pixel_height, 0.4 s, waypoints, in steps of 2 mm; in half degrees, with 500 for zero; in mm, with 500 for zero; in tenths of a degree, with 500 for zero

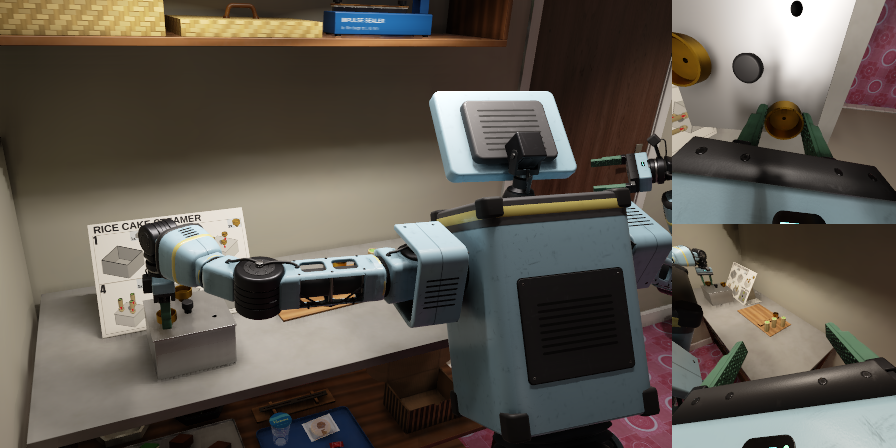R 709 406 1383, -90 25 35, 26 -34 90, 110. L -375 707 1103, -1 100 -1, 30 -1 -95, 46. Base. Camera 1642, 1 38 92, 100 -4 0

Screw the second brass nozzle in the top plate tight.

R596175618 L166317467499587498492 B500500500
